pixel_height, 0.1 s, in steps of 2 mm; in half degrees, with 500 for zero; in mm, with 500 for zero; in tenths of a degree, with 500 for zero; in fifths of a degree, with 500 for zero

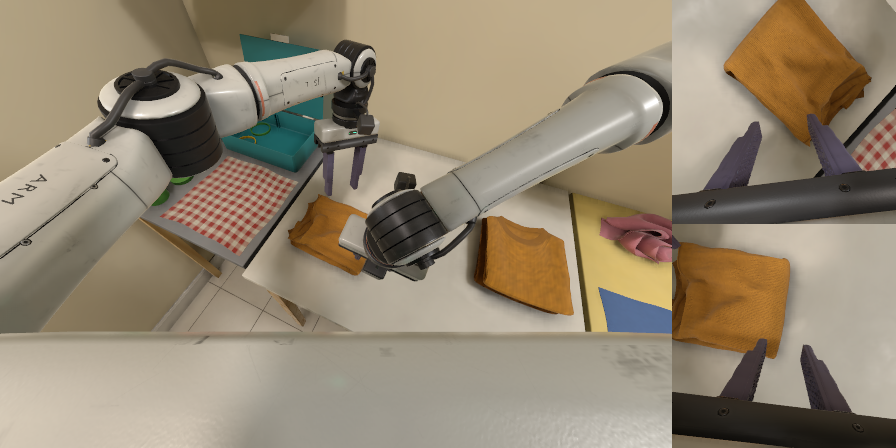R 75 438 193, 3 96 29, 90 10 -42, 46. L 14 428 389, -6 98 -17, -90 -13 -41, 62. Base. Head 0 57. Camera 1322, 0 84 54, 100 0 0

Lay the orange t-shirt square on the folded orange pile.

L342187447497518498497 B500500500
